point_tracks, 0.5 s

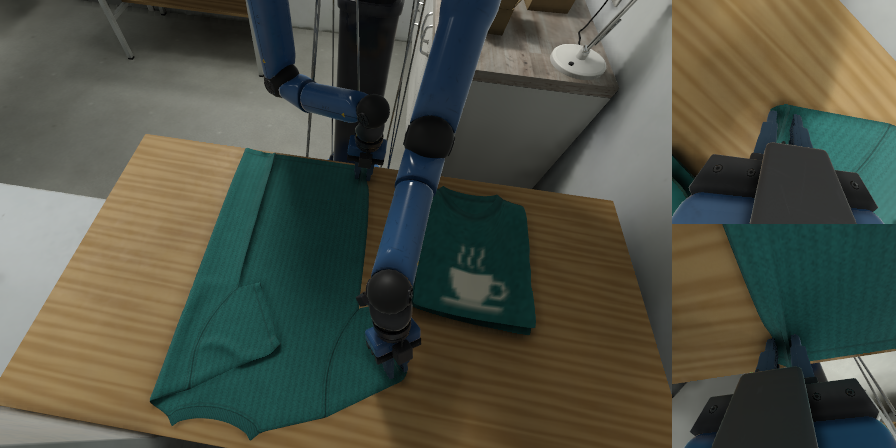R 76 -141 981, -3 51 86, -99 -15 5, 21. L 123 295 722, 15 81 57, -92 33 -23, 21. Base. Camera 787, 3 -51 -86
0: (367.0, 142.7, 0.878)
1: (369.4, 173.9, 0.980)
2: (354.9, 171.8, 0.982)
10: (391.4, 328.9, 0.653)
11: (385.6, 369.9, 0.717)
12: (403.1, 361.5, 0.727)
base: (0.000, 0.000, 0.000)

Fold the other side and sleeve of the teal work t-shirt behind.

0: (364.4, 143.6, 0.881)
1: (365.5, 174.2, 0.984)
2: (354.2, 172.6, 0.985)
10: (388.4, 330.9, 0.654)
11: (384.7, 370.4, 0.720)
12: (398.5, 363.8, 0.727)
